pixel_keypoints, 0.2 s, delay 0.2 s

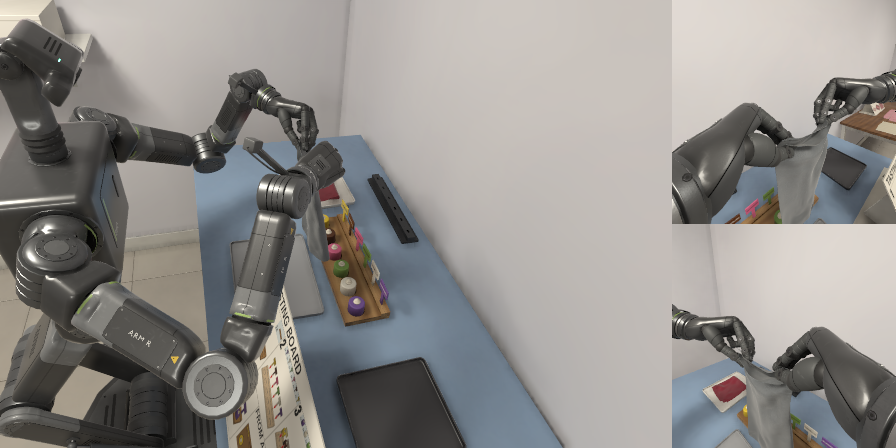R -46 -128 917, -14 -1 99, 75 -66 10, 0, tips 15 41 125, 23 49 125, 7 49 127, -10 43 56, -22 42 51. L -74 -181 998, 26 96 -8, -91 27 32, 0, tips 14 -38 126, 25 -51 126, 6 -50 127, -10 -43 56, -22 -42 51. Base. Camera 1770, 7 -75 -66

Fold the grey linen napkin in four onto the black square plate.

R481395499472413499479403499t505536480i495482491m497481487r500500500l501500500 L452309500461383500469379500t505459479i493519491m497520488r500500500l500500500 B505495499
